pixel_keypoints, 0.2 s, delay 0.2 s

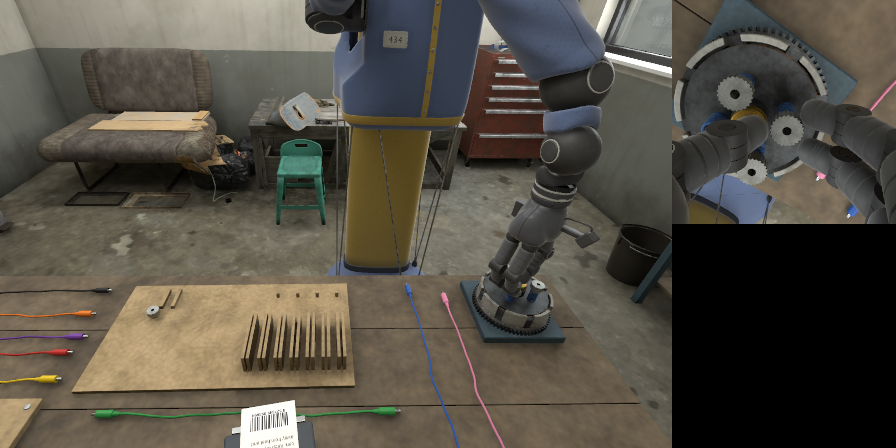R 348 107 669, -1 83 56, -86 28 -43, 22, tips 0 -23 176, 15 21 178, -15 22 178. Base. Camera 579, 1 -82 -57

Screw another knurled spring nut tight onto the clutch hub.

R700504501684575499672584503t500502500i500498500m500498500 B500500500
